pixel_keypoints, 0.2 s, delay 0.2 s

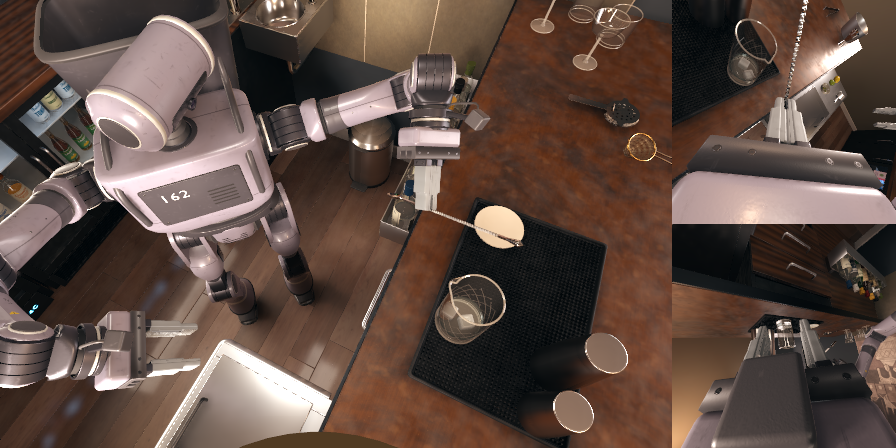R -233 192 609, 69 18 70, -25 -85 46, 44. L 153 -36 660, -1 99 17, -88 7 -46, 3. Camera 1924, -4 -47 -88

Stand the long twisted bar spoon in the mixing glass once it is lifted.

R285676463374701460376634436 L556405486531508462540512459
